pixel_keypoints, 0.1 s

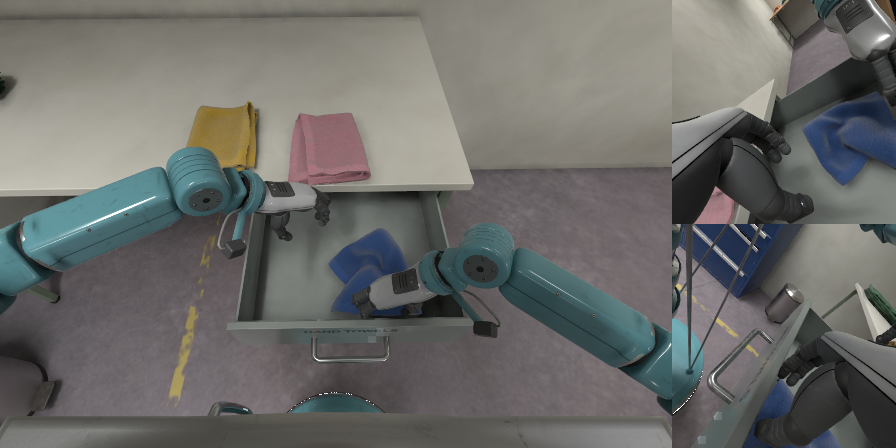R 91 159 568, 0 54 84, -100 0 0, 54, tips 15 12 124, 21 81 125, 4 81 125. L -59 5 581, 10 49 86, -88 45 -16, 53, tips 15 -13 125, 21 -81 126, 4 -81 126. Base. Head 0 57. Camera 1324, 0 -54 -84

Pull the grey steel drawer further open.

R560598492571634493528634493t500500500i501500500m500500500 L453446500449517499486489501t500500500i500500500m500500500 B500500500
